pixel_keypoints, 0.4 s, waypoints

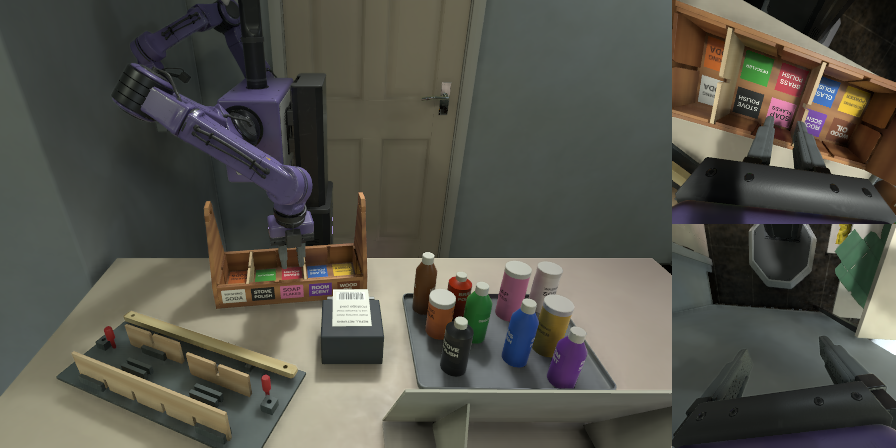R -527 -310 1273, 1 87 49, 24 47 -85, 94. L -102 85 969, -3 78 62, 97 -12 21, 29. Base. Camera 640, -1 -87 -49

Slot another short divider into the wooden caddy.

R320287500 L389532344400588369378605345 B500500500
